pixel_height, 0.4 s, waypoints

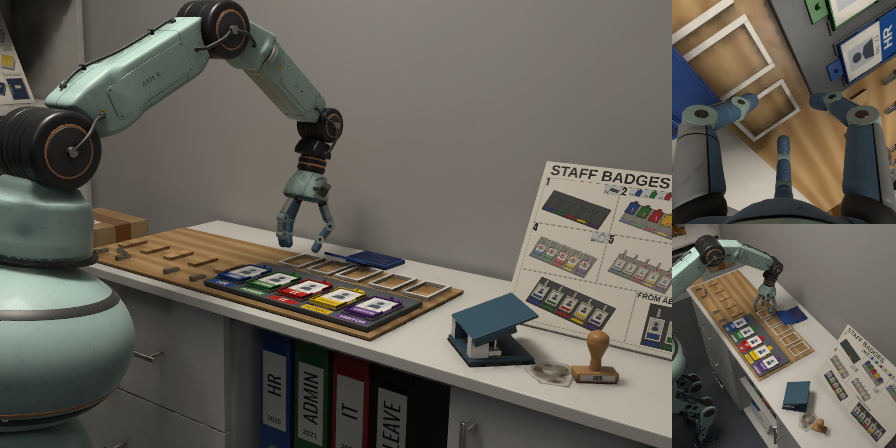R -74 418 1603, -18 95 -24, -98 -15 13, 66, tips 0 -41 146, 35 20 147, -36 20 147. Base. Camera 477, 0 23 97, 100 -2 0

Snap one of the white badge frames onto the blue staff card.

R296251037499501501501t500499500i500500500m500500500 B500500500
